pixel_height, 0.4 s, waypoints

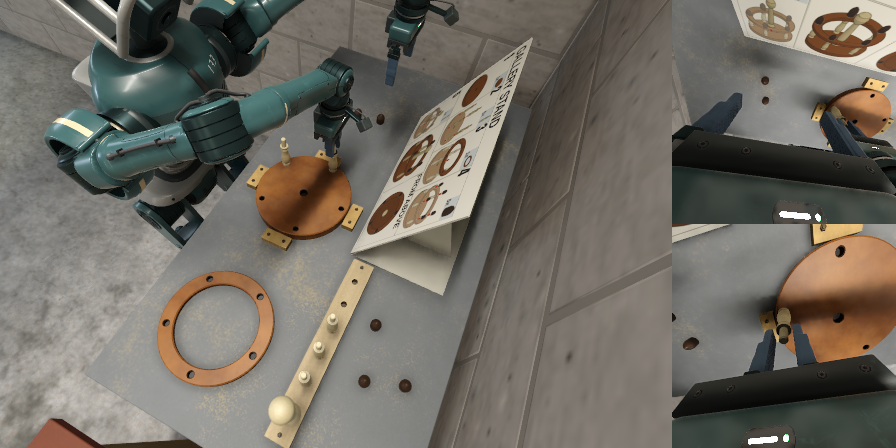R 9 705 620, 0 100 0, -43 0 -90, 25. L 165 570 760, -1 100 0, -44 0 -90, 110. Base. Camera 820, 2 87 49, 100 -2 0

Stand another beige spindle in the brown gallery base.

R332142147 L399064250
